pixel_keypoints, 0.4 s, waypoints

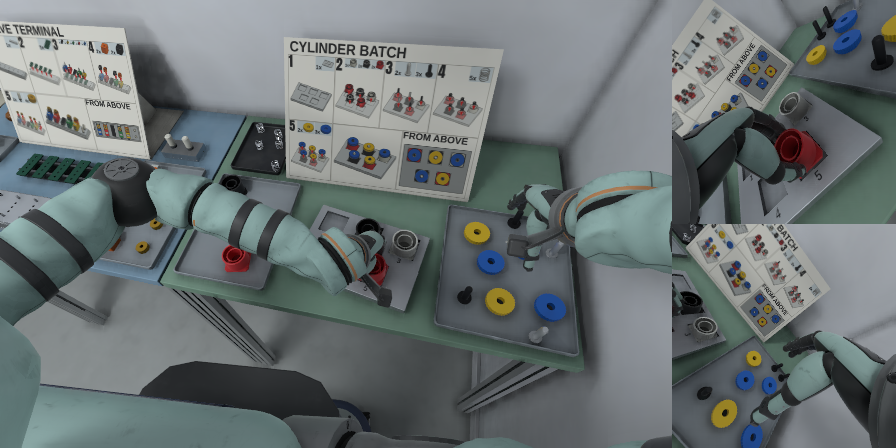R 266 13 516, 8 55 83, 11 -84 54, 81, tips 13 -10 103, 20 89 104, 5 90 105. L 64 76 674, 8 55 83, -44 77 -46, 40, tips 13 -13 104, 18 -67 105, 3 -64 105. Base. Camera 661, -8 -55 -83

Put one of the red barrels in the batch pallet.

R721430500691559500679469500t500500500i500500500m500500500 L532512512528577516538547506t504461485i499525494m501515496 B500500500
